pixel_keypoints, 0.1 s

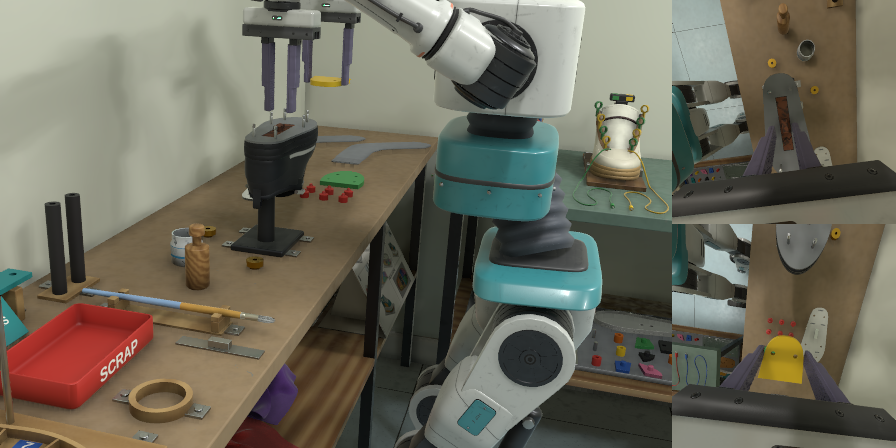R -21 -315 1609, -4 95 32, -96 -12 24, 72. L -100 -214 1341, -4 95 32, -96 -12 24, 30. Base. Camera 485, 4 -95 -32

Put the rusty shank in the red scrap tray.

R492195499508283500470279499 L445222502431321503457326503 B500500500
